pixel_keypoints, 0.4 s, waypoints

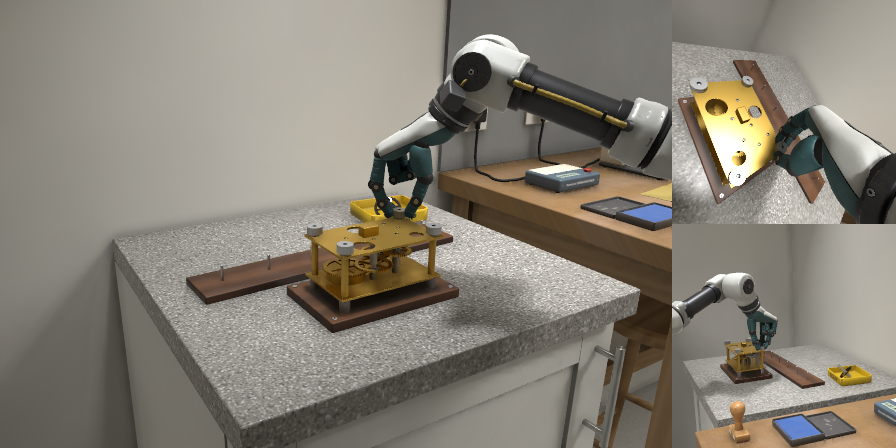R 91 -23 842, 0 95 32, -91 -13 39, 12, tips 14 34 124, 23 61 125, 6 62 125, -10 41 59, -21 40 53. Base. Camera 1227, 0 -95 -32

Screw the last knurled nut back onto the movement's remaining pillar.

R567347500566478496561471503t503508498i499495498m500492497r500502497l500501498 B500500500
